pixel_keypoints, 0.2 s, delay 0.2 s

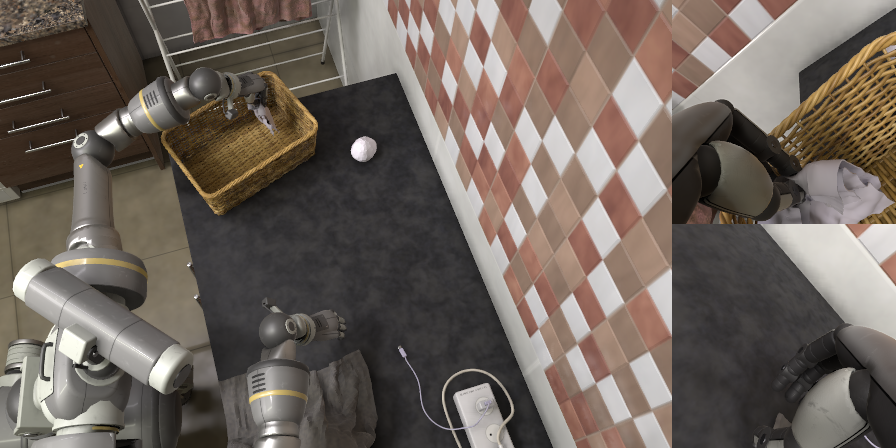R -27 234 1461, 3 42 91, 90 -40 16, 28, tips 13 19 104, 18 60 106, 3 60 105, -10 60 103, -23 61 92. L -190 -308 1668, 13 34 93, -79 60 -11, 0, tips 12 -34 104, 20 -41 105, 2 -40 106, -11 -38 102, -23 -40 92. Camera 1529, -2 -42 -91

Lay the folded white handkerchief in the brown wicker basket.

R485631500476663500498647500t500499500m500500500r500500500l499500500 L410302525416346522424337524t503482492i496511495m501506497r500500500l500500500
